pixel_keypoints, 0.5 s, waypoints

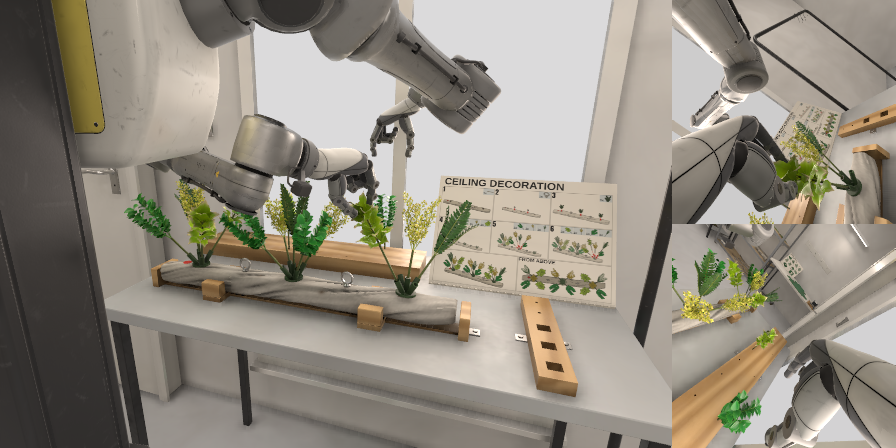R 152 -197 1085, 2 88 47, -98 -8 19, 51, tips 11 5 134, 16 97 135, 7 47 80, -11 44 71. L 48 -35 734, 30 66 69, -81 56 -18, 11, tips 15 -30 134, 17 -66 135, 7 -48 68, -11 -47 60. Base. Camera 397, 0 -96 -27

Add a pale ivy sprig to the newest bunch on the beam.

R556326501567393501541391501t499500500i500500500m500500500r500500500 L512416517526492517534484514t497492498i501507498m500500500r500500500 B500501500
